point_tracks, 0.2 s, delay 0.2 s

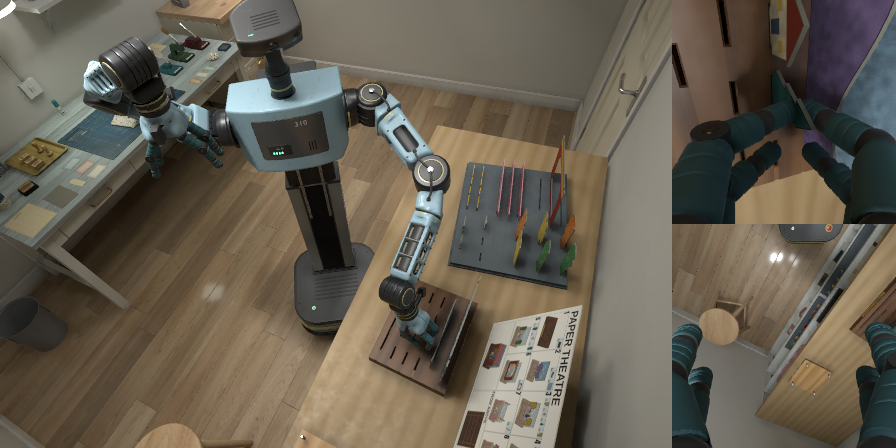R -311 -131 823, 13 60 79, 99 -15 -5, 112, tips 19 -66 131, 19 66 131, -19 66 131, -19 -66 131. L 240 316 1090, 42 68 60, 77 10 -64, 0, tips 19 16 131, 19 0 127, -19 -10 131, -19 22 131. Base. Camera 1162, -13 -60 -79
0: (158.4, 113.5, 0.728)
1: (156.0, 165.2, 0.827)
2: (216.9, 155.5, 0.820)
3: (0.019, -0.066, 0.131)
4: (0.019, 0.066, 0.131)
5: (-0.019, 0.066, 0.131)
6: (-0.019, -0.066, 0.131)
10: (408.5, 313.8, 1.017)
11: (425.1, 338.2, 1.083)
12: (418.5, 336.1, 1.096)
13: (0.019, 0.016, 0.131)
14: (0.019, 0.000, 0.127)
15: (-0.019, -0.010, 0.131)
16: (-0.019, 0.022, 0.131)
base: (0.000, 0.000, 0.000)

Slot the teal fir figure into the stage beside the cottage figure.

10: (408.5, 313.8, 1.018)
11: (427.1, 338.9, 1.080)
12: (416.5, 335.6, 1.101)
13: (0.019, 0.023, 0.131)
14: (0.019, -0.006, 0.130)
base: (0.000, 0.000, -0.001)
